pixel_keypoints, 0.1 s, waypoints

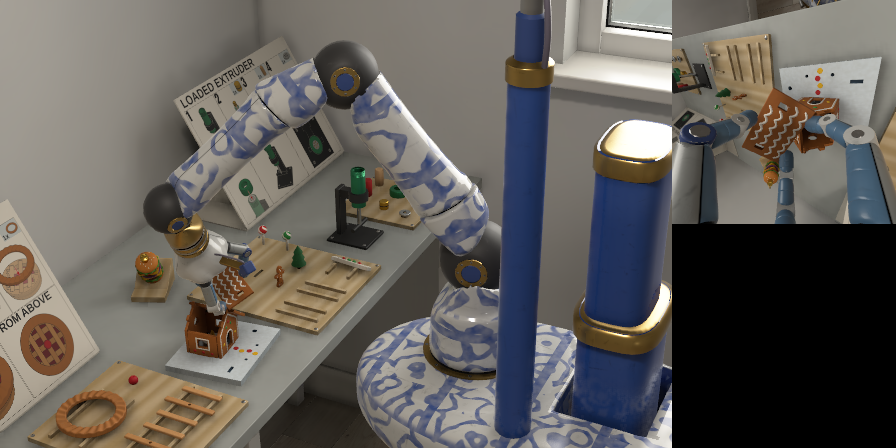R -189 103 1853, 23 50 84, -80 59 -14, 56, tips 0 -42 147, 27 19 145, -27 19 146. Base. Camera 1085, -4 -88 -48

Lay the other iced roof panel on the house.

R358545497396576498368613498t500512498i496494499m504493498 B501500500
